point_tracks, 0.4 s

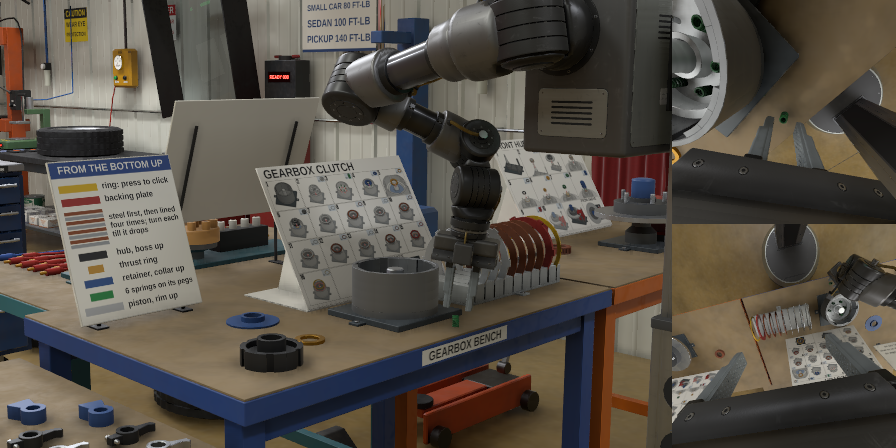R 367 -378 1830, 0 99 16, -71 11 -69, 110. L 218 139 1687, -12 98 18, 96 16 -25, 29. Camera 1268, 0 -99 -16
0: (526.5, -36.6, 1.812)
1: (543.5, 28.5, 1.875)
2: (504.8, 26.2, 1.785)
10: (467.0, 235.5, 1.665)
11: (470.9, 303.5, 1.681)
12: (444.1, 298.6, 1.693)

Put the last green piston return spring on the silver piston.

0: (526.6, -36.6, 1.812)
1: (543.5, 28.5, 1.875)
2: (504.8, 26.2, 1.786)
10: (466.2, 240.5, 1.668)
11: (470.1, 308.3, 1.684)
12: (443.3, 303.4, 1.696)
